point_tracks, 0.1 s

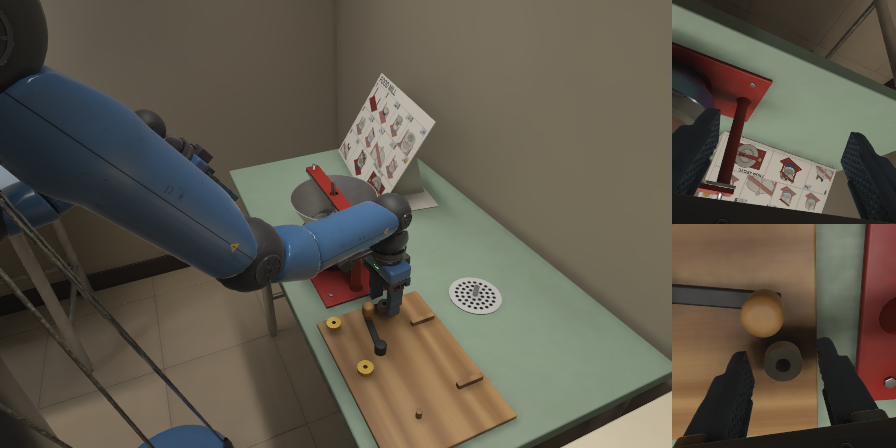R 102 162 940, 1 81 58, -49 -50 71, 50. L -268 -81 1039, 45 46 77, -63 -45 64, 94. Base. Camera 721, -2 -81 -58
0: (386.5, 256.3, 0.870)
1: (393.1, 311.0, 0.915)
2: (374.3, 290.2, 0.965)
10: (182.4, 158.8, 0.947)
11: (208.2, 178.7, 1.075)
12: (231.0, 198.3, 1.002)
base: (0.000, 0.000, 0.000)

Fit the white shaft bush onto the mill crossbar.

0: (386.4, 258.4, 0.874)
1: (387.4, 306.6, 0.933)
2: (379.5, 297.7, 0.954)
10: (182.3, 158.8, 0.947)
11: (208.1, 178.7, 1.075)
12: (230.9, 198.4, 1.002)
